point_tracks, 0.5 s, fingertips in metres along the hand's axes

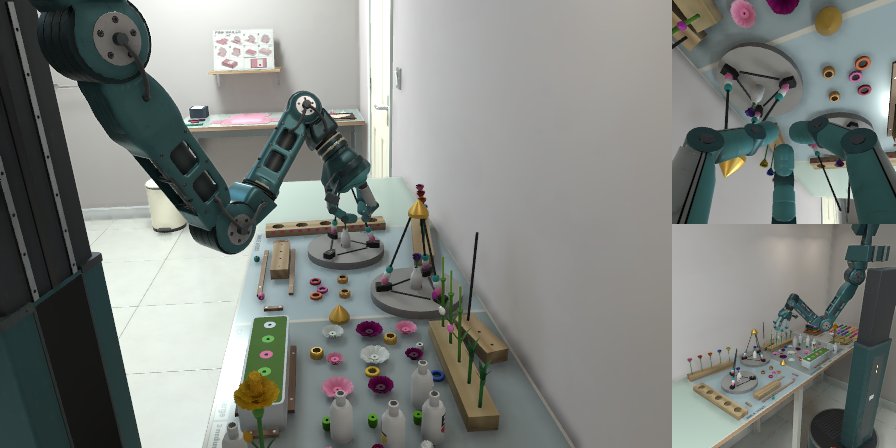R 49 -20 1067, 28 73 62, -68 -31 67, 12, tips 0 -15 150, 12 7 150, -12 7 149. Base. Camera 620, -3 -93 -36
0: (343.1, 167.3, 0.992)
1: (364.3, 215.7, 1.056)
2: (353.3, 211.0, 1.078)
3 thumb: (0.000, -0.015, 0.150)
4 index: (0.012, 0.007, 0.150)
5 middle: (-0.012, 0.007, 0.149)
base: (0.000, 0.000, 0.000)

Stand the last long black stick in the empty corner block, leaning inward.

0: (399.5, 144.9, 0.968)
1: (414.3, 200.2, 1.024)
2: (395.2, 197.4, 1.044)
3 thumb: (0.000, -0.019, 0.153)
4 index: (0.017, 0.009, 0.153)
5 middle: (-0.017, 0.009, 0.153)
